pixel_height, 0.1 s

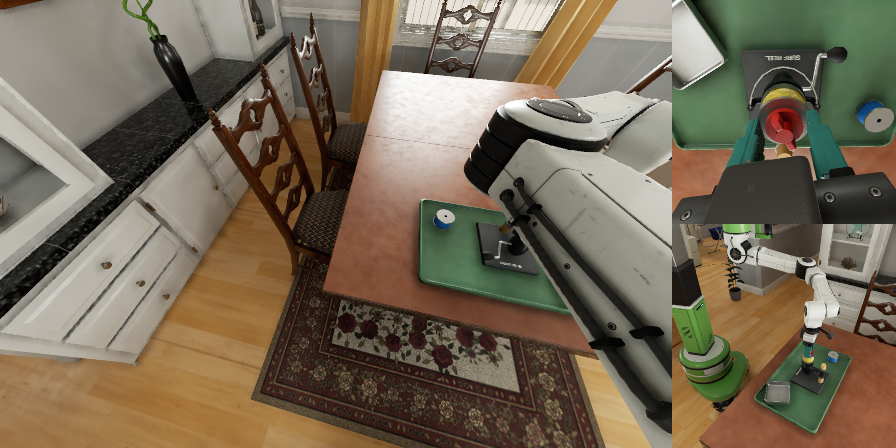R 519 430 324, 0 100 0, -100 0 6, 45. Base. Camera 634, 0 81 58, 100 0 0

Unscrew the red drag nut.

R551218204500551500500
